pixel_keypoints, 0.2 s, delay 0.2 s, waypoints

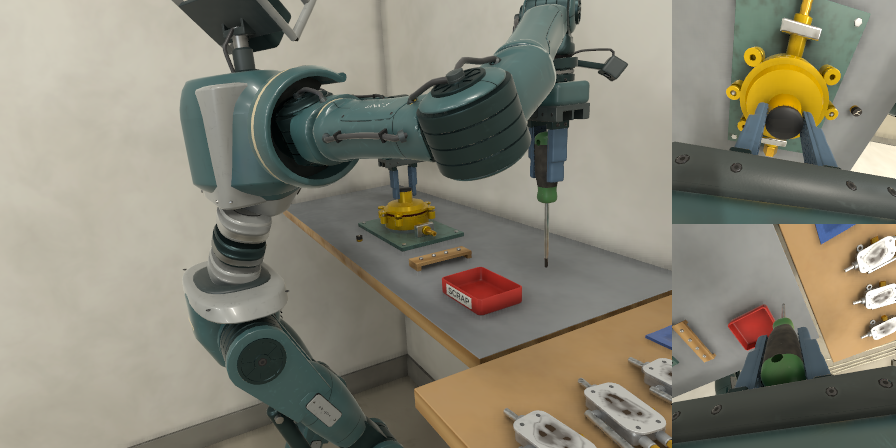R 302 -76 658, 10 96 26, 14 25 -96, 32. L 174 -80 1165, 11 95 28, -93 20 -32, 37. Base. Camera 380, -11 -95 -29

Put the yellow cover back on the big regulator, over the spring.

R710290499704418477712421523 L564384502563456506571454497 B500500500
